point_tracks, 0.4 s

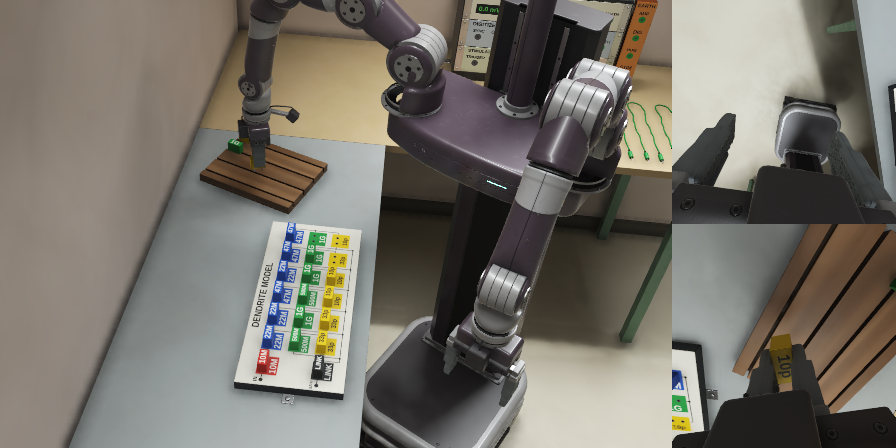R -194 -163 1888, -3 74 67, -22 -66 72, 18. L 236 259 1250, -4 74 67, -80 -43 42, 94. Base. Camera 1270, 4 -74 -67
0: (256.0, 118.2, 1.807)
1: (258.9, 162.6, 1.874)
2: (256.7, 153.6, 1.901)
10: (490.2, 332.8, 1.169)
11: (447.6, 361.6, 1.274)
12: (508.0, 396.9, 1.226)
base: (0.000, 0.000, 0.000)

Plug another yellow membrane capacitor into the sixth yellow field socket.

0: (276.2, 131.0, 1.772)
1: (278.8, 173.3, 1.846)
2: (275.2, 168.8, 1.859)
10: (490.1, 332.7, 1.169)
11: (447.5, 361.5, 1.274)
12: (507.9, 396.8, 1.226)
